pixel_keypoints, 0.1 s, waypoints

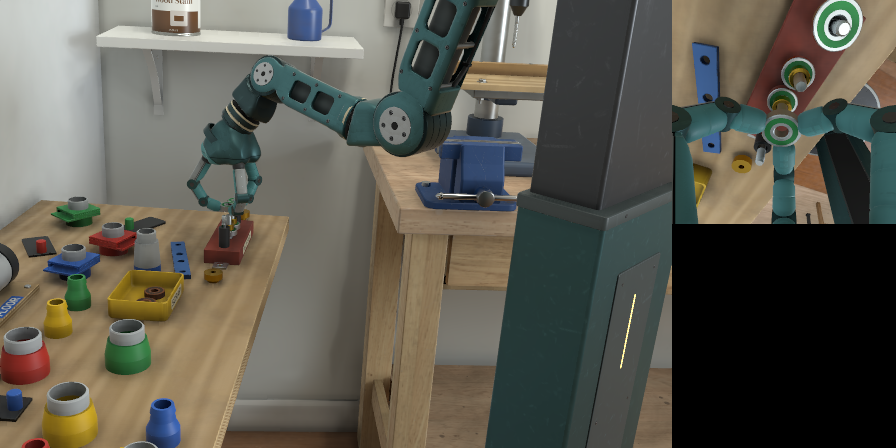R -180 -20 1332, -6 94 33, 99 8 -7, 23, tips 0 -24 136, 17 10 136, -14 8 136. Base. Camera 501, 6 -94 -33

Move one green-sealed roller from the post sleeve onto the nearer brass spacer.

R395386502386487502403489503t500505497i495497497m504497497 B500500500
